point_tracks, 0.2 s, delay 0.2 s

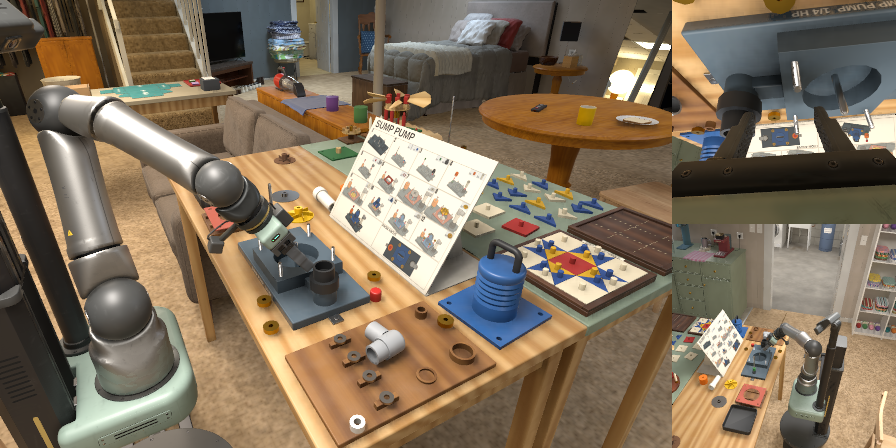R -74 62 835, 53 57 63, -48 -41 78, 66. Base. Camera 542, -1 -88 -47
0: (258.8, 219.1, 0.760)
1: (306.9, 264.9, 0.802)
2: (289.0, 244.5, 0.869)
base: (0.000, 0.000, 0.000)

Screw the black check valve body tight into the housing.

0: (277.2, 214.8, 0.774)
1: (323.7, 259.7, 0.816)
2: (304.6, 240.1, 0.883)
